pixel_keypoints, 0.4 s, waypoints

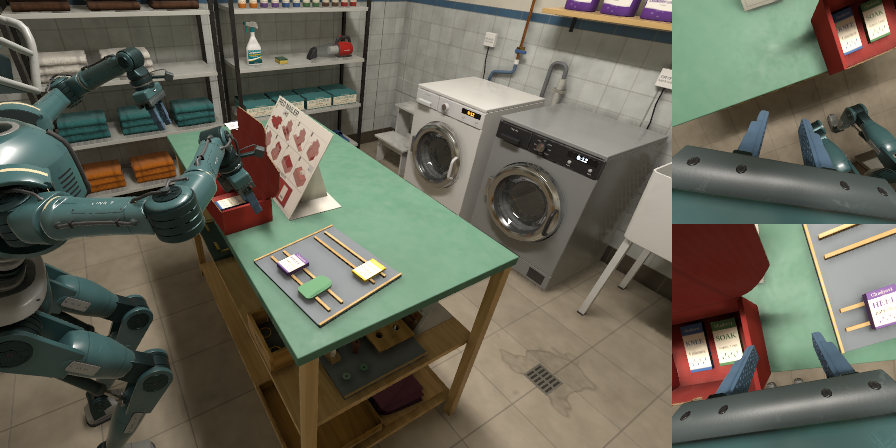R -238 -62 1072, 25 66 71, 58 49 -66, 71. L -572 -334 1282, 25 79 56, -3 58 -81, 40. Base. Camera 697, 4 -82 -57

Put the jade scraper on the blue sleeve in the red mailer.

R426459416432500421450526417 L310296500
